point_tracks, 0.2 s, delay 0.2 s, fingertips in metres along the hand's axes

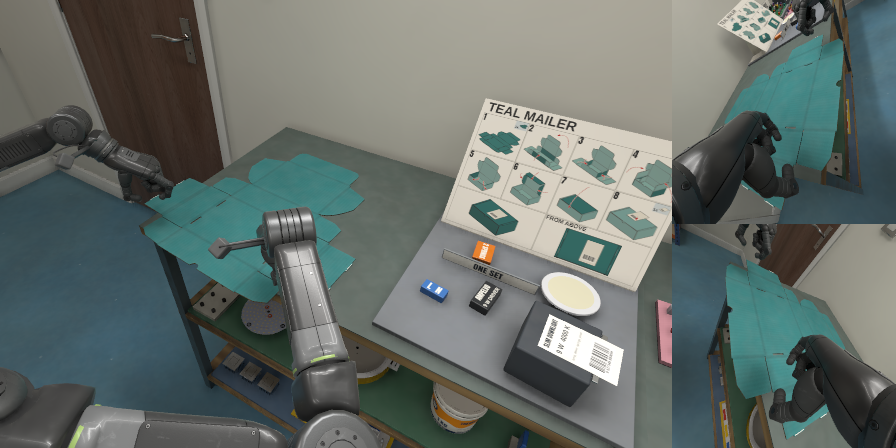R -125 85 790, -5 72 69, -31 -67 68, 25, tips 16 19 107, 16 74 107, 6 44 74, -10 41 66, -21 39 59. L -432 -54 942, 5 76 65, -100 9 -3, 24, tips 16 -20 106, 16 -74 107, 6 -44 74, -10 -40 66, -21 -39 60. Base. Camera 1441, 3 -76 -65
0: (267.4, 222.2, 0.707)
1: (273.9, 274.9, 0.775)
2: (269.2, 257.8, 0.805)
3 thumb: (0.016, 0.019, 0.107)
4 index: (0.016, 0.074, 0.107)
5 middle: (0.006, 0.044, 0.074)
6 ring: (-0.010, 0.041, 0.066)
7 little: (-0.021, 0.039, 0.059)
10: (132.1, 155.8, 0.864)
11: (141.7, 200.9, 0.941)
12: (160.8, 199.3, 0.942)
13 thumb: (0.016, -0.020, 0.106)
14 index: (0.016, -0.074, 0.107)
15 middle: (0.006, -0.044, 0.074)
16 ring: (-0.010, -0.040, 0.066)
17 little: (-0.021, -0.039, 0.060)
base: (0.000, 0.000, 0.000)

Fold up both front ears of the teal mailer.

0: (271.3, 241.6, 0.738)
1: (277.2, 290.4, 0.806)
2: (272.7, 273.4, 0.836)
6 ring: (-0.010, 0.040, 0.066)
10: (140.4, 173.5, 0.895)
11: (148.9, 215.7, 0.973)
12: (167.3, 214.3, 0.974)
13 thumb: (0.016, -0.020, 0.107)
17 little: (-0.022, -0.039, 0.060)
